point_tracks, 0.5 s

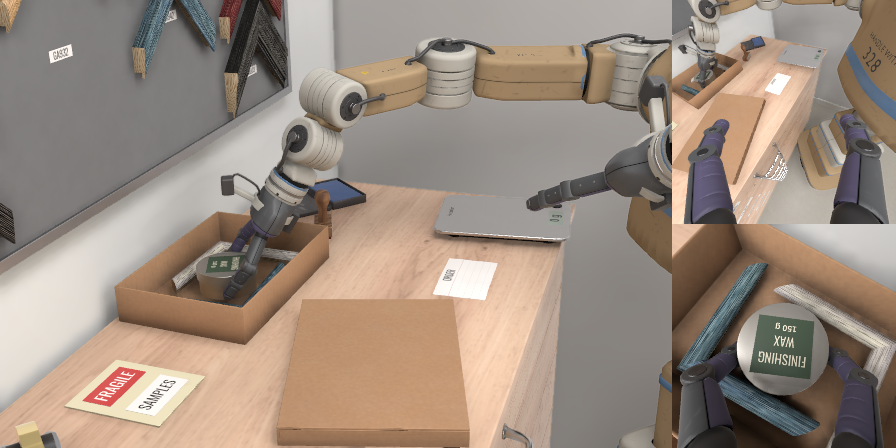R -157 77 1333, -53 81 26, -13 -38 91, 77, tips 0 -49 146, 0 45 146. L 283 -26 948, -15 21 97, 99 -5 16, 126, tips 0 75 146, 0 -74 147. Camera 605, -3 -92 -39
0: (270.2, 209.2, 1.301)
1: (229.8, 289.6, 1.288)
2: (228.1, 261.0, 1.377)
3: (0.000, -0.049, 0.146)
4: (0.000, 0.045, 0.146)
10: (660.2, 167.1, 0.832)
11: (667.6, 194.7, 0.960)
12: (537.9, 201.2, 0.936)
13: (0.000, 0.075, 0.146)
14: (0.000, -0.074, 0.147)

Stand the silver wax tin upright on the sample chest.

0: (273.1, 170.1, 1.279)
1: (232.4, 249.6, 1.273)
2: (230.8, 227.2, 1.348)
3: (0.000, -0.025, 0.143)
4: (0.000, 0.008, 0.138)
10: (660.1, 167.0, 0.832)
11: (667.4, 194.6, 0.960)
12: (537.8, 201.0, 0.936)
